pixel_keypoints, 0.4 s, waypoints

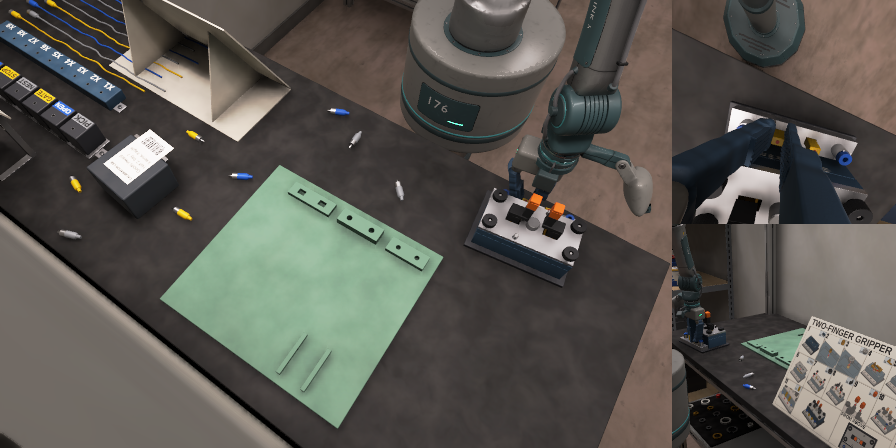R 371 -42 900, 3 51 86, 89 38 -26, 13. Base. Camera 810, -1 -49 -87

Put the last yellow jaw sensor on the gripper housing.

R713409500678459502703473498
